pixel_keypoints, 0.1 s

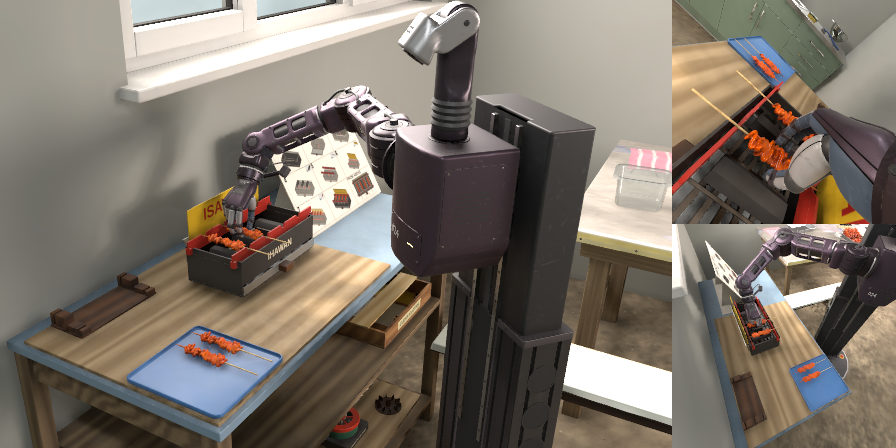R -219 13 1702, 0 91 42, -47 37 -80, 30, tips 12 18 104, 20 61 105, 6 61 105, -8 34 55, -18 33 49. Base. Camera 844, 2 -91 -41

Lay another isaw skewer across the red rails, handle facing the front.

R405429496413494495403505498t500500500i500500500m500500500r500500500l501500501
